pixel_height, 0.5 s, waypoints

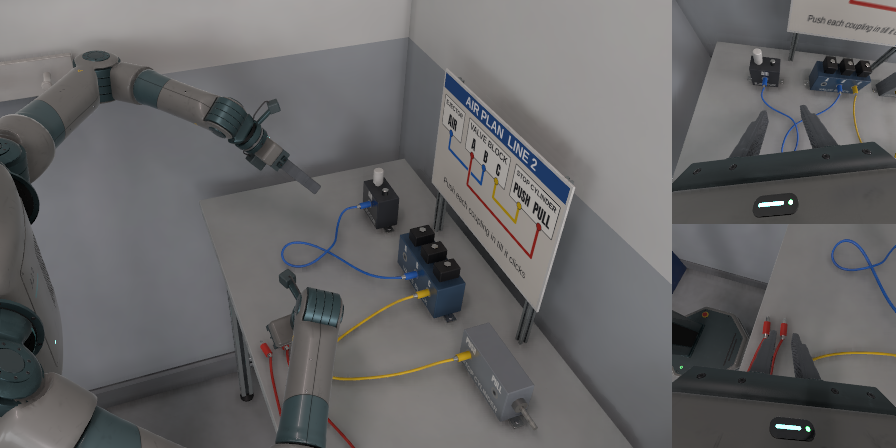R -86 1056 911, -25 83 49, 89 0 46, 28. L -57 916 1261, 64 75 16, 46 -21 -86, 60. Base. Camera 1118, 1 64 77, 100 -1 0

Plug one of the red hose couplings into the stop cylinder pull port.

R283342018501495499500 L306181202 B500500500
